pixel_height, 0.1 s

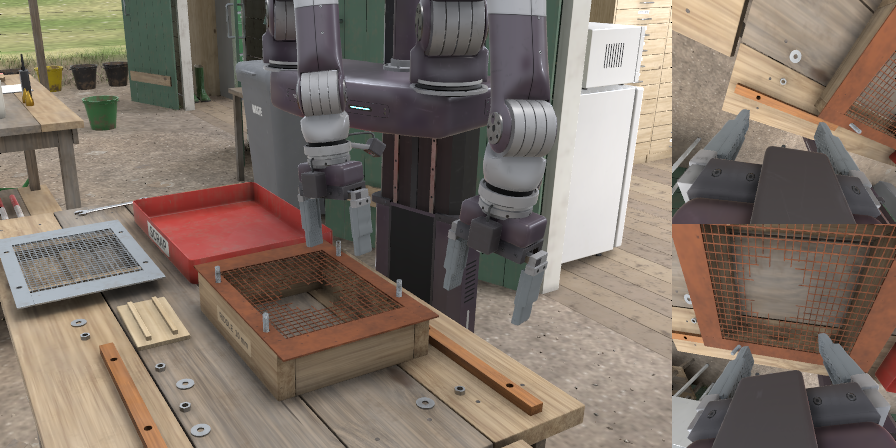R 1 398 1010, 10 99 -11, -71 15 69, 94. L 192 399 824, -9 99 9, -71 -13 70, 94. Base. Camera 532, 0 34 94, 100 0 0

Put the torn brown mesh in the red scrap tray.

R337241134500500500500 L487295133 B494483437
